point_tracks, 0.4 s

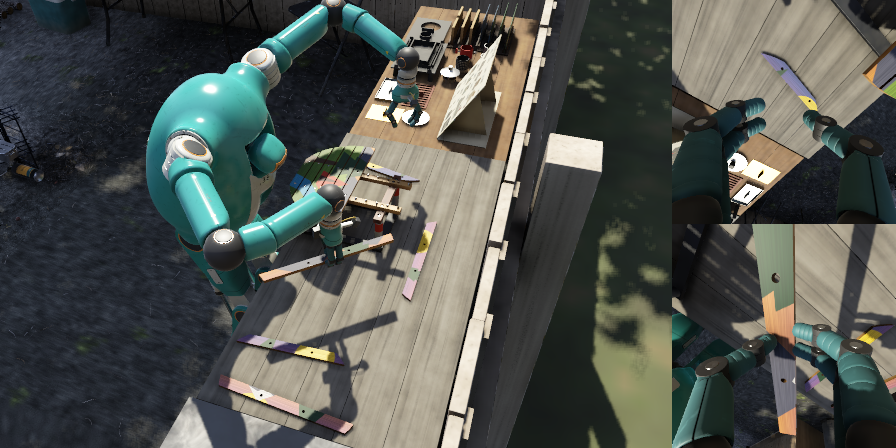R -18 86 1690, -2 64 77, 37 72 -59, 15, tips 0 -16 144, 12 16 145, -12 16 145. L 227 -343 2076, 1 73 68, -97 17 -17, 39, tips 0 29 145, 12 -27 146, -12 -27 146. Base. Camera 2134, -2 -73 -69
0: (328.8, 226.8, 1.597)
1: (326.1, 249.7, 1.700)
2: (330.9, 259.3, 1.680)
3: (0.000, -0.016, 0.144)
4: (0.012, 0.016, 0.145)
5: (-0.012, 0.016, 0.145)
10: (404.5, 90.1, 1.994)
11: (393.9, 122.6, 2.071)
12: (410.5, 120.1, 2.081)
13: (0.000, 0.029, 0.145)
14: (0.012, -0.027, 0.146)
15: (-0.012, -0.027, 0.146)
base: (0.000, 0.000, 0.000)

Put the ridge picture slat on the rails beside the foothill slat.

0: (343.6, 192.2, 1.647)
1: (337.7, 217.9, 1.745)
2: (342.1, 222.5, 1.736)
3: (0.000, 0.012, 0.127)
4: (0.012, -0.003, 0.138)
5: (-0.012, -0.002, 0.137)
10: (406.6, 88.5, 2.003)
11: (396.1, 120.8, 2.081)
12: (412.6, 118.2, 2.091)
13: (0.000, 0.029, 0.146)
